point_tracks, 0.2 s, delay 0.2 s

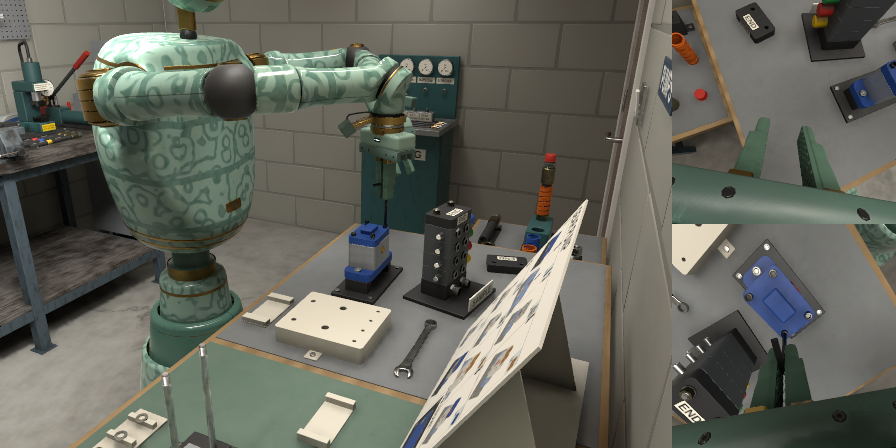R 97 -63 1058, 1 93 36, -58 -29 76, 4. L 157 -128 1264, 30 94 -17, -85 19 -49, 30. Base. Camera 506, 0 -93 -35
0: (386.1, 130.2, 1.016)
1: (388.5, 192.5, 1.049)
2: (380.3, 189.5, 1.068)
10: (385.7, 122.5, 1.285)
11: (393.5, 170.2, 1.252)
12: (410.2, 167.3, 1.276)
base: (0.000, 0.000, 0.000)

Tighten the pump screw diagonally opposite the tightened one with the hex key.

0: (385.5, 130.4, 1.018)
1: (383.0, 192.5, 1.051)
2: (385.1, 189.6, 1.069)
10: (385.7, 122.5, 1.285)
11: (393.5, 170.2, 1.252)
12: (410.3, 167.3, 1.276)
base: (0.000, 0.000, 0.001)
